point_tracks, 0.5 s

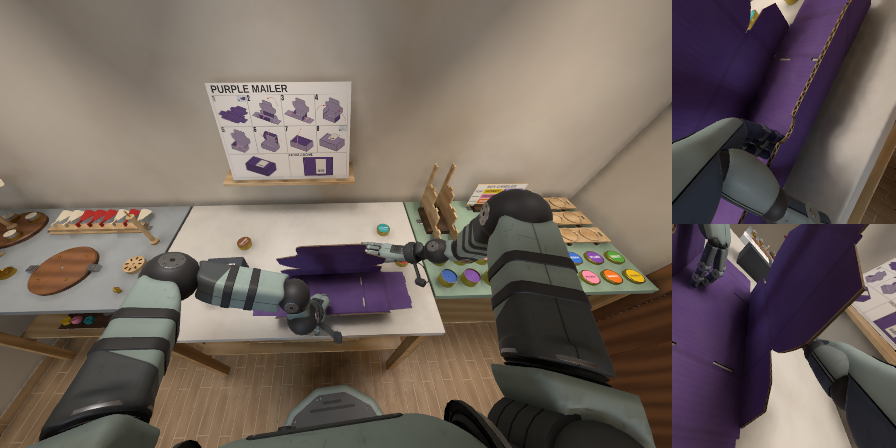R 147 135 757, -24 56 79, -88 -47 6, 23, tips 45 88 63, 22 118 85, 4 129 86, -15 122 82. L -43 286 687, -4 75 66, -26 62 -74, 80, tips 13 7 104, 18 -86 105, 3 -85 105, -10 -86 102. Base. Camera 725, 0 -66 -75
0: (394.6, 246.2, 0.662)
1: (384.2, 266.1, 0.756)
2: (372.8, 260.0, 0.758)
3: (0.045, 0.088, 0.063)
4: (0.022, 0.118, 0.085)
5: (0.004, 0.129, 0.086)
6: (-0.015, 0.122, 0.082)
10: (320.9, 294.9, 0.609)
11: (315.6, 332.1, 0.651)
12: (325.7, 301.8, 0.724)
13: (0.013, 0.007, 0.104)
14: (0.018, -0.086, 0.105)
15: (0.003, -0.085, 0.105)
16: (-0.010, -0.086, 0.102)
base: (0.000, 0.000, 0.000)

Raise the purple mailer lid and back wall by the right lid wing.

0: (390.5, 265.8, 0.673)
1: (381.0, 283.2, 0.767)
2: (369.5, 277.0, 0.770)
3: (0.049, 0.087, 0.062)
4: (0.022, 0.120, 0.081)
10: (321.2, 295.4, 0.617)
11: (315.4, 333.5, 0.654)
12: (325.7, 303.6, 0.731)
14: (0.018, -0.085, 0.105)
15: (0.005, -0.097, 0.105)
